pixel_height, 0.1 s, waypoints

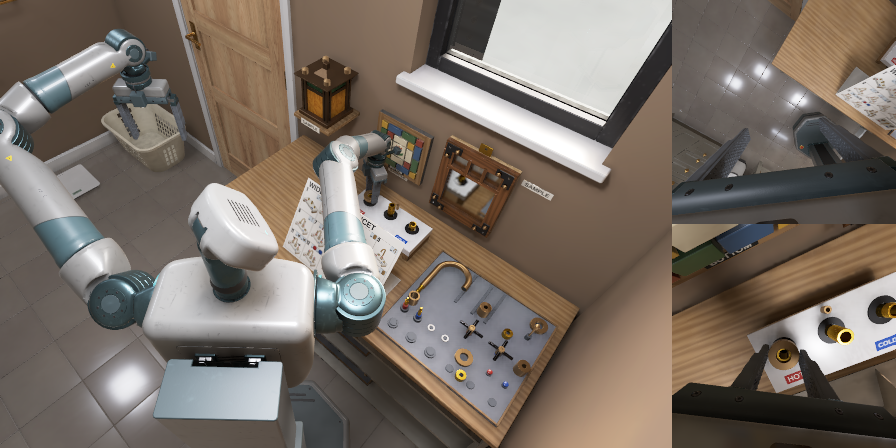R 164 1169 1096, 0 100 -1, 28 0 -96, 55. L -492 765 942, 0 100 0, 100 0 -2, 128. Base. Camera 1279, 2 78 63, 100 -2 0

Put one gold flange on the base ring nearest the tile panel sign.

R370196096500499500490 L159133514500500500500 B500500500
